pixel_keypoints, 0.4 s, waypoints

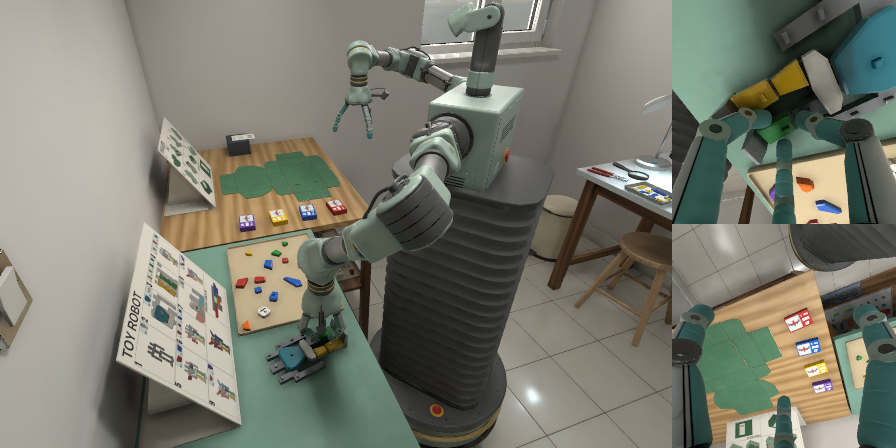R 79 -342 1357, 2 85 53, -55 45 -70, 142, tips 0 -82 147, 71 41 147, -71 41 147. L -33 263 931, 0 82 57, -85 30 -43, 30, tips 0 22 146, 20 -12 146, -21 -12 147. Base. Camera 748, -1 -84 -54

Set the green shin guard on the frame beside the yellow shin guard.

R521305500 L485603496476664495495649498t500503502i503498501m499499500 B500500500
